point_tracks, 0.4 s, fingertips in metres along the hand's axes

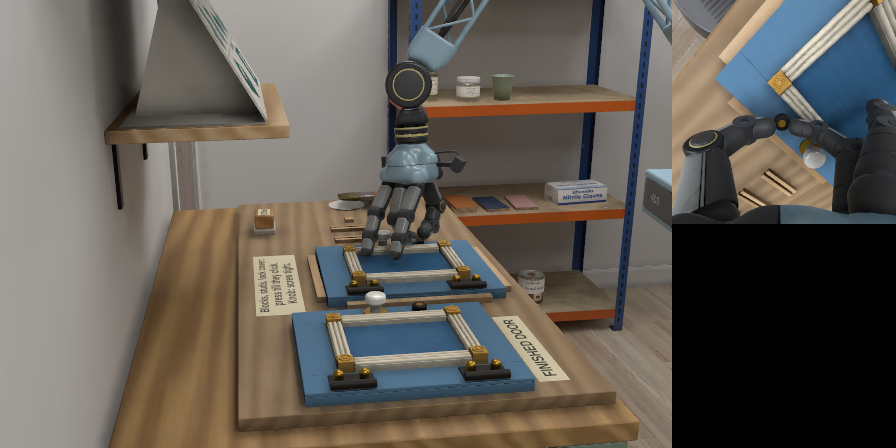R 147 28 1445, 7 98 17, -63 18 -76, 14, tips 0 -22 158, 30 111 168, 0 15 160, -30 111 167. Base. Camera 507, -1 -95 -30
0: (412.6, 172.5, 1.424)
1: (421.4, 236.5, 1.458)
2: (411.0, 240.2, 1.432)
3 thumb: (0.000, -0.022, 0.158)
4 index: (0.030, 0.111, 0.168)
5 middle: (0.000, 0.015, 0.160)
6 ring: (-0.030, 0.111, 0.167)
base: (0.000, 0.000, 0.000)

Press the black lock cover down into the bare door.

0: (413.6, 169.1, 1.418)
1: (422.8, 233.0, 1.458)
2: (409.0, 237.8, 1.419)
3 thumb: (0.000, -0.030, 0.158)
4 index: (0.030, 0.121, 0.161)
5 middle: (0.000, 0.025, 0.160)
6 ring: (-0.030, 0.120, 0.161)
